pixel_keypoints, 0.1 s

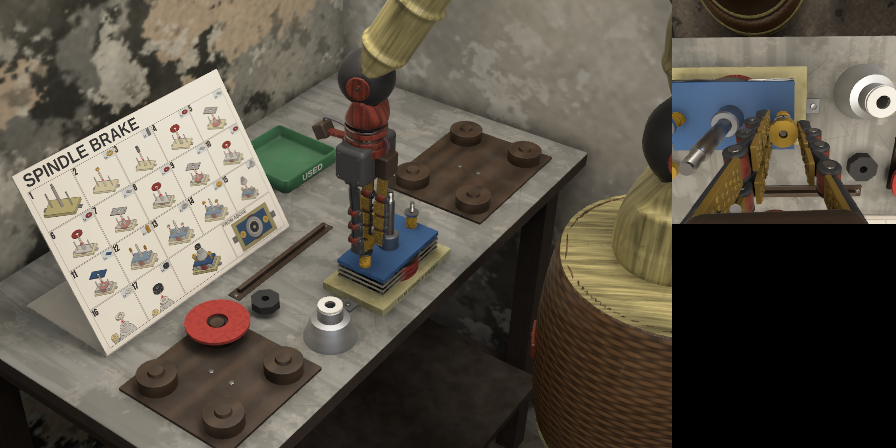R 45 19 1615, 1 81 58, -58 48 -66, 27. Base. Camera 1072, -1 -81 -58

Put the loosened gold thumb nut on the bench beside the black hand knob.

R529417499534506498521524501 B500500500
